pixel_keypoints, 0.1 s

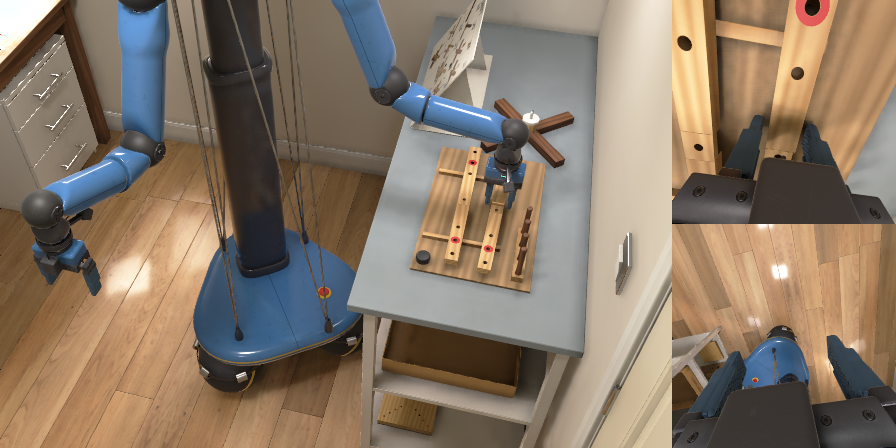R -557 123 1597, 1 68 73, -96 -21 21, 94. L 423 -62 1951, 1 68 74, 96 21 -20, 46. Base. Camera 2229, -1 -68 -73

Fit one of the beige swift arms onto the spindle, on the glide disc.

R223529500 L668412500666464502656461498 B500500500
